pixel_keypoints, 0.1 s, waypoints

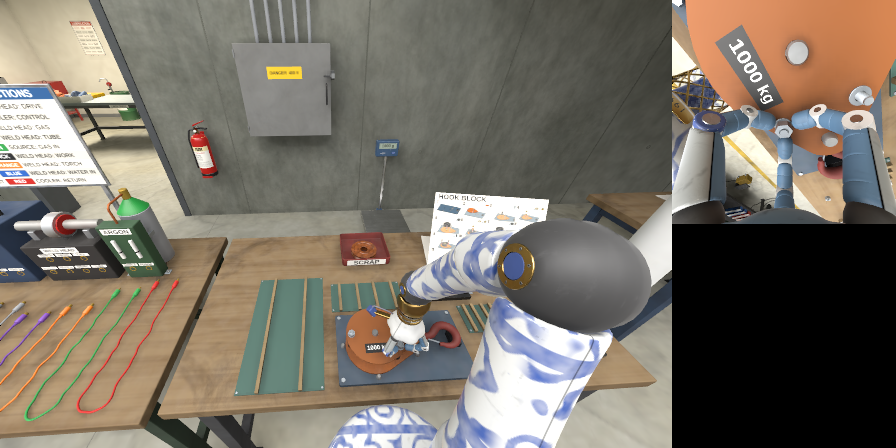R 176 337 678, 0 80 60, 79 -37 49, 23, tips 0 -19 132, 17 8 132, -17 11 132. Base. Camera 743, 0 -80 -60

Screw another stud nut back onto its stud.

R569644500565694485560667514t500500500i501501500m499500500 B500500500
